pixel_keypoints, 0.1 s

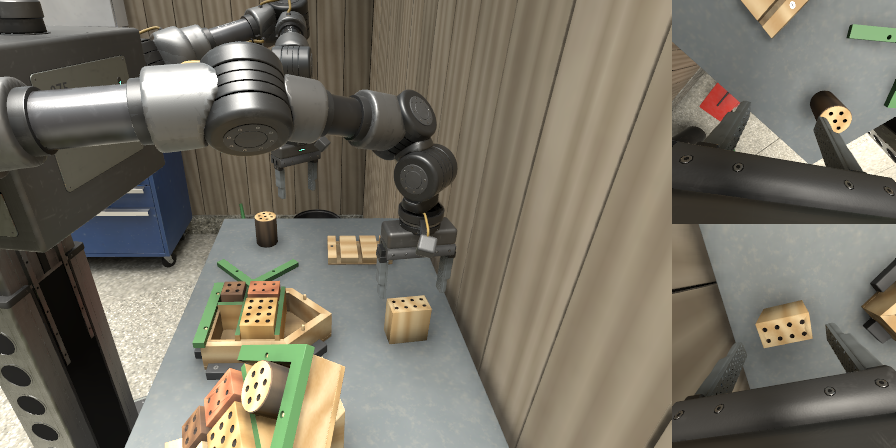R 129 107 703, -1 88 48, -99 7 -14, 95. L -95 -86 1010, -1 88 48, -79 28 -54, 76. Base. Camera 1392, 1 -88 -48

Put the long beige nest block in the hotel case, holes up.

R582504504 L459375500 B500500500
